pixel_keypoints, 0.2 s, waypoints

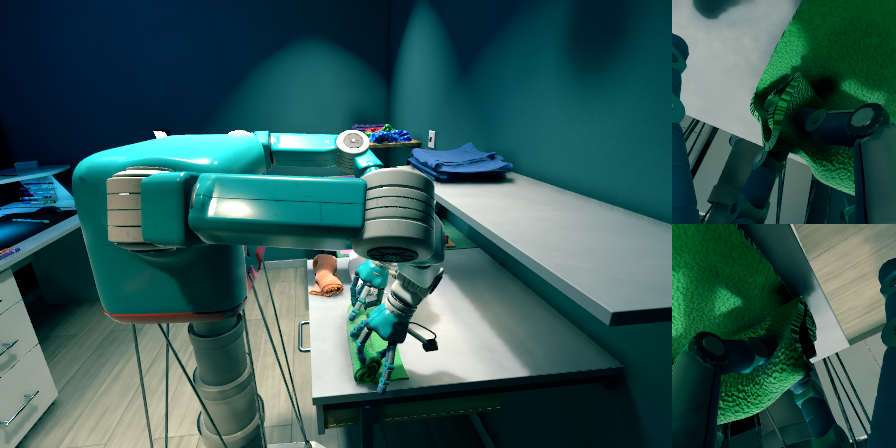R 63 278 721, -45 85 26, -84 -31 -45, 7, tips 0 -15 121, 76 0 122, 0 6 121, -75 0 122. L 53 209 919, -45 85 27, 87 48 -6, 5, tips 0 18 121, 76 0 122, 0 0 123, -76 0 122. Base. Camera 1298, -3 -94 -33

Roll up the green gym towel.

R569636507537703500531699504t500525482i500500500m500467469r500500499 L549565507526620504521615503t500475484i500500500m500535463r500500500 B500500500
